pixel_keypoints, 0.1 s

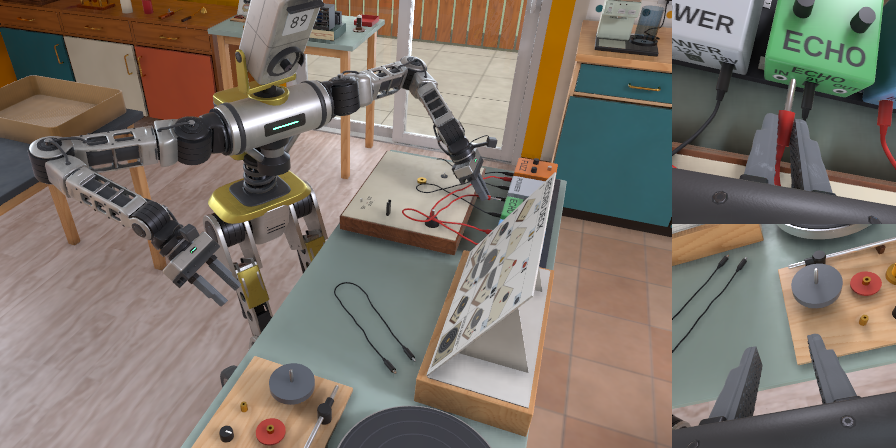R -220 137 1142, 71 69 11, -40 53 -75, 41. L 423 -85 1610, 51 80 30, -38 53 -75, 13. Base. Camera 948, -1 -82 -58

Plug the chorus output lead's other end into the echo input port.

R348539500 L628413514646467517647462511 B500500500
